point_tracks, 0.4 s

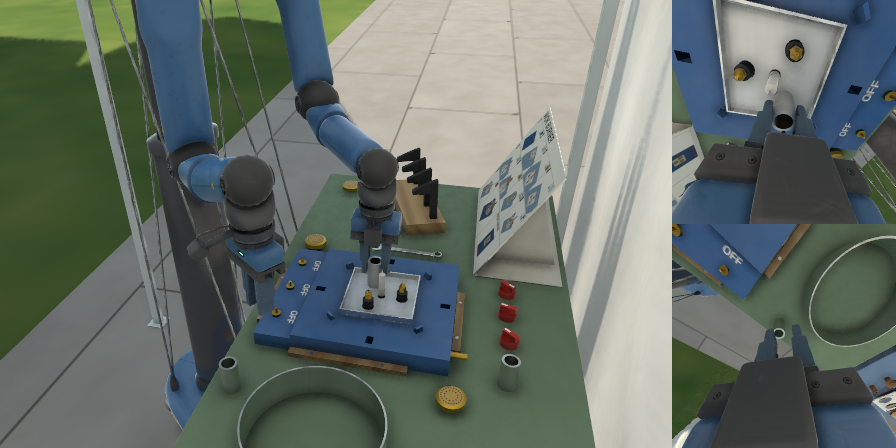R -126 128 926, 1 86 52, 64 39 -67, 24. L 82 87 1159, 2 85 52, -97 -11 22, 31. Base. Camera 768, -1 -85 -52
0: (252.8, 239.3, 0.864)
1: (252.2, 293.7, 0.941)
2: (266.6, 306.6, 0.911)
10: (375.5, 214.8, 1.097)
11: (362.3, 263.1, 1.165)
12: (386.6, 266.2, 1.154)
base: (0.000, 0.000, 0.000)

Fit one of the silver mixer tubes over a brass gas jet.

10: (375.4, 214.8, 1.097)
11: (359.2, 262.7, 1.166)
12: (389.7, 266.6, 1.152)
